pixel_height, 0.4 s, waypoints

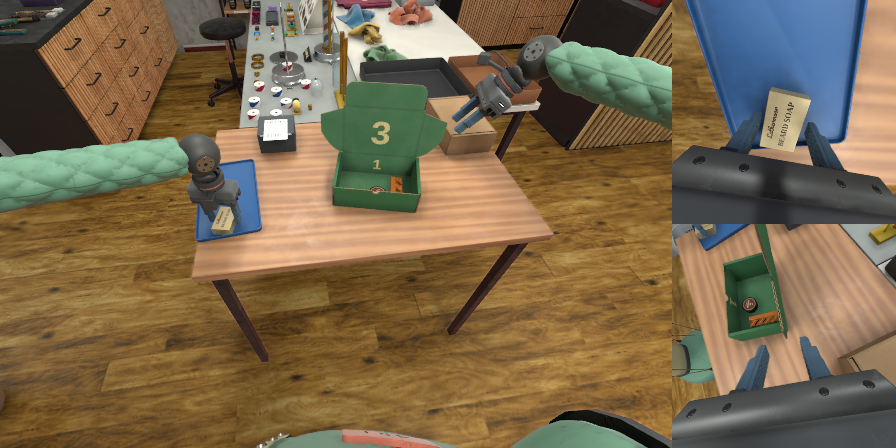R 324 466 731, -59 81 7, 12 0 99, 44. L -298 636 547, 0 100 0, 100 0 -9, 61. Head -5 50. Camera 667, 0 77 64, 100 0 0

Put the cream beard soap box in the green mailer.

R458121201499501500500 L225219021500501500501
